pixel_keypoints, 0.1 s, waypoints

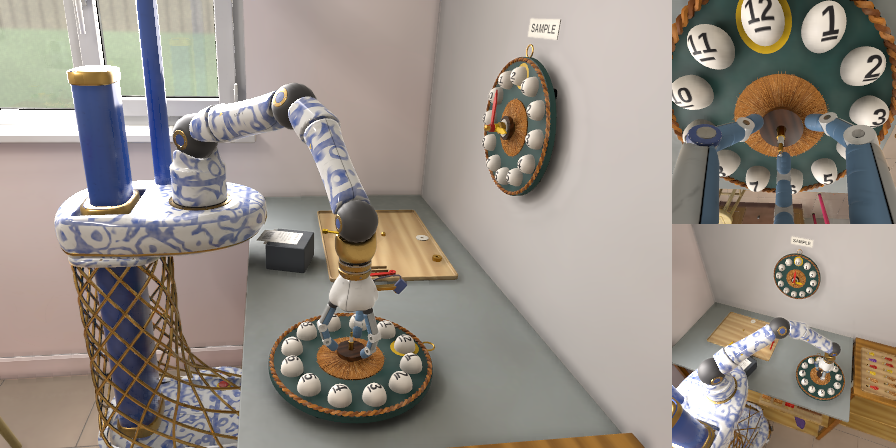R 31 228 992, -2 93 38, -32 35 -88, 54, tips 0 -35 146, 31 18 146, -30 17 146. Base. Camera 660, 3 -92 -38

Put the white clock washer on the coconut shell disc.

R521554492523624490512651495t500499501i500499500m500500500 B500499500
